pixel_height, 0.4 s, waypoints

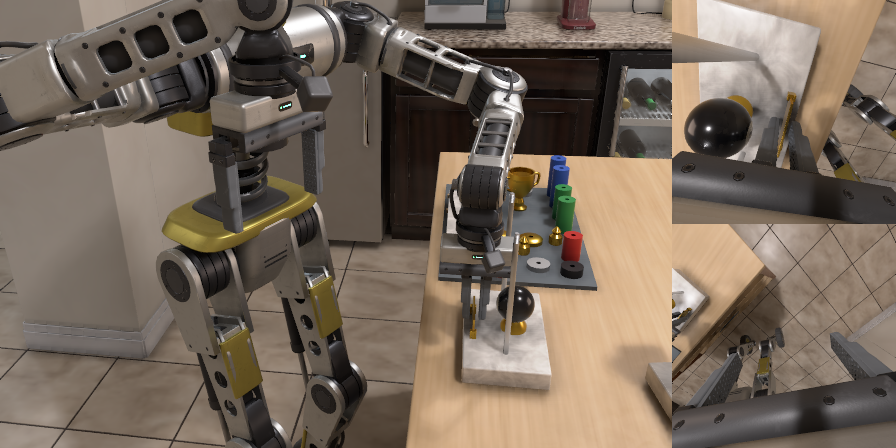R -73 302 676, 0 100 0, -65 0 -76, 110. L 198 608 921, 0 100 0, -98 0 18, 14. Camera 668, -1 44 90, 100 3 0

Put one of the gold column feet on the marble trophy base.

R274199366 L473303080501500500500
